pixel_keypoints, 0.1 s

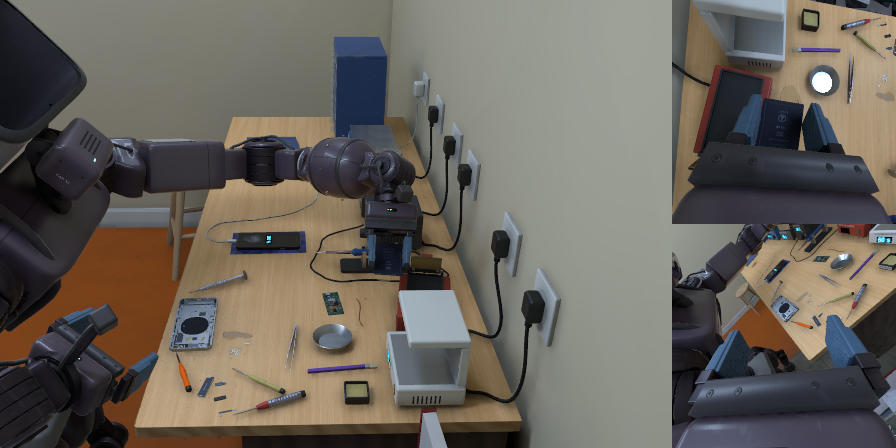R -287 157 839, 32 -20 93, 83 53 -17, 94. L 98 65 1202, -7 95 -31, -100 -6 4, 52. Camera 744, 1 -88 -47

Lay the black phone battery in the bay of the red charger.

R212740500 L571460501551549502585552500
